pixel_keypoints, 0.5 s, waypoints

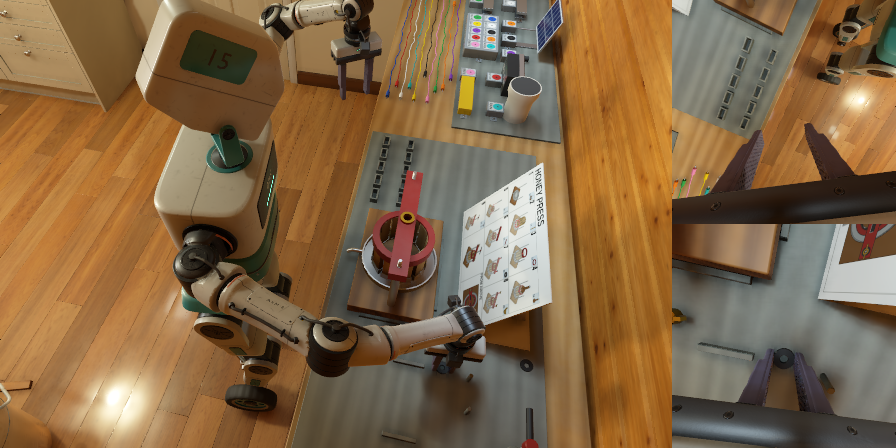R 270 359 1161, 0 59 81, 99 13 -9, 30. L 54 -384 1337, 0 59 81, -94 28 -20, 62. Base. Camera 1178, 0 -59 -81

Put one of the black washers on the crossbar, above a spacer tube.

R619661438604690442613691445 L519247500 B500500500
